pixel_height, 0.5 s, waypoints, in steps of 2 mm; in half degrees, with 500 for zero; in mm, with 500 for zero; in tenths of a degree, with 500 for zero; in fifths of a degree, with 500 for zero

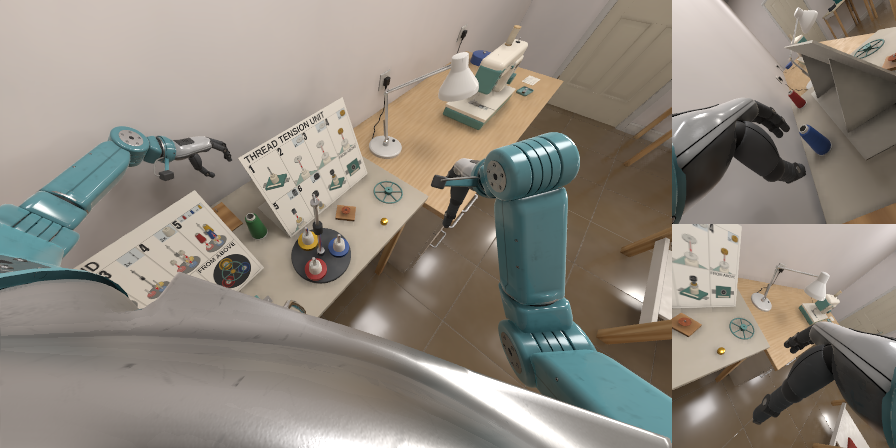R 247 388 307, 0 100 0, 30 0 95, 96, tips 15 -12 123, 21 106 124, 4 106 125. L -368 495 533, 17 96 21, -59 27 -76, 56, tips 15 -12 124, 24 -82 125, 7 -83 126. Base. Head 17 58. Camera 1531, 0 84 54, 100 0 0

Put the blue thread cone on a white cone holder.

R448200572 L219166514500500500499i500500500m500500500 B500500500
